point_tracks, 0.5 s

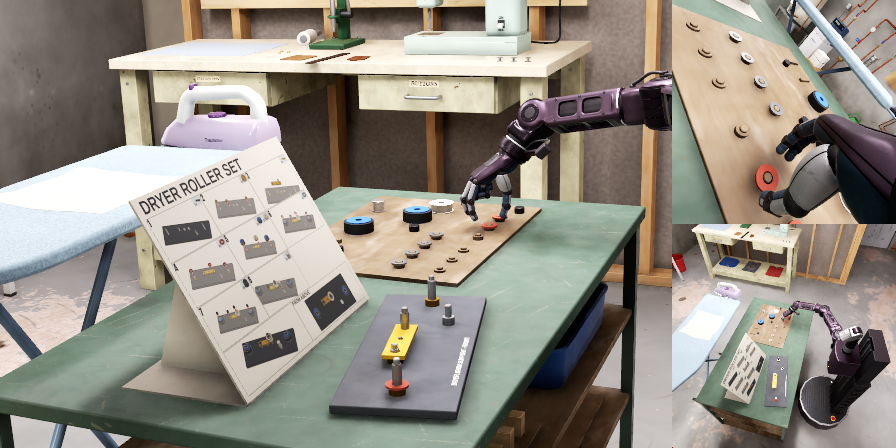R 290 -20 2130, 4 96 27, -100 5 -3, 42, tips 13 12 104, 20 66 105, 6 67 105, -8 34 55, -18 33 50. Base. Camera 609, -5 -96 -27
0: (487.1, 150.6, 2.098)
1: (503.5, 211.6, 2.131)
2: (471.2, 213.2, 2.129)
3: (0.013, 0.012, 0.104)
4: (0.020, 0.066, 0.105)
5: (0.006, 0.067, 0.105)
6: (-0.008, 0.034, 0.055)
7: (-0.018, 0.033, 0.050)
base: (0.000, 0.000, 0.000)

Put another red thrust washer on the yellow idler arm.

0: (488.5, 160.6, 2.103)
1: (504.9, 221.2, 2.137)
2: (472.6, 222.9, 2.135)
7: (-0.018, 0.033, 0.049)
base: (0.000, 0.000, -0.001)
